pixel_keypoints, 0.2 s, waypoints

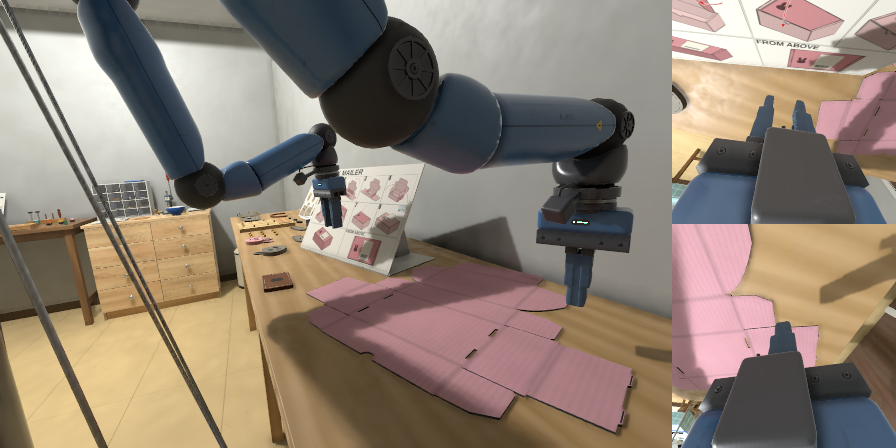R 338 99 421, 6 98 17, 71 8 -70, 0. L -7 -4 818, 13 97 21, 52 12 -85, 29. Base. Camera 264, -7 -98 -18

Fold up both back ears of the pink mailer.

R743499509728619510746624510 L504435452513505457505503447 B500500500
